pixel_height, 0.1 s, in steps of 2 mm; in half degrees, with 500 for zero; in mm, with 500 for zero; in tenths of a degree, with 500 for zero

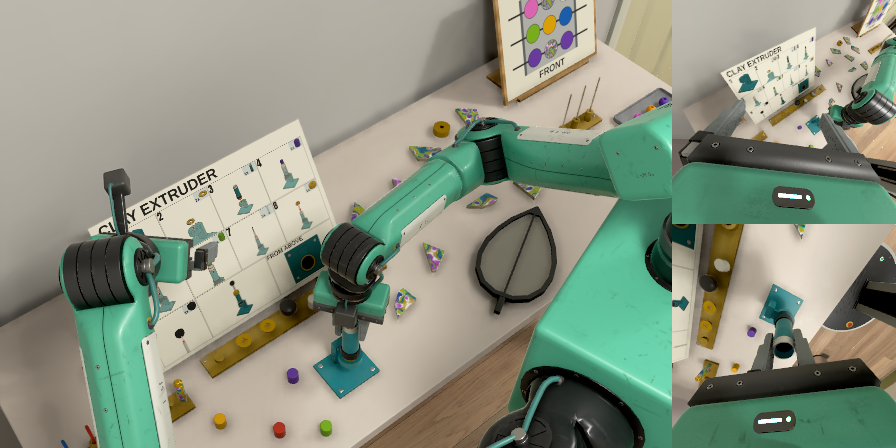R 23 1118 687, 0 100 0, 96 0 -27, 28. L -222 816 627, 9 71 70, 99 -1 -11, 110. Base. Camera 2044, 0 78 63, 100 0 0

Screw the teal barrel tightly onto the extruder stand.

R350329463499483501511 L165246614 B500500500
